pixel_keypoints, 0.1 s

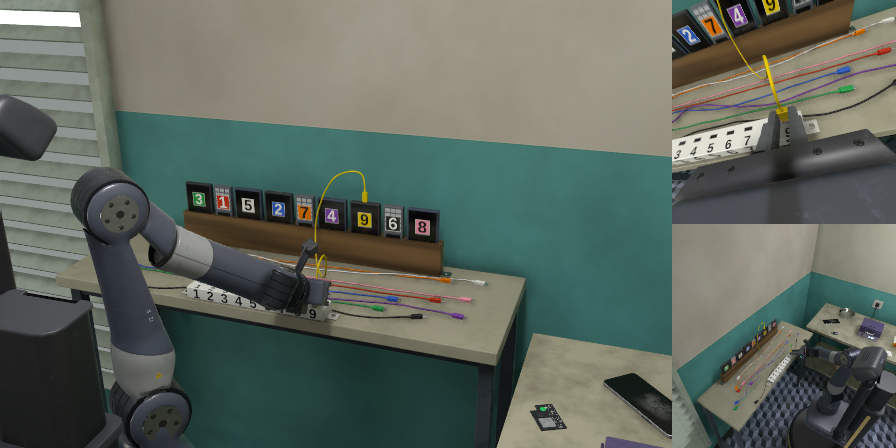R -41 137 1592, 30 12 95, 94 11 -31, 15. Base. Camera 1639, -2 -92 -38

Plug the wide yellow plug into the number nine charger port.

R453597505474602501483604503 B500500500
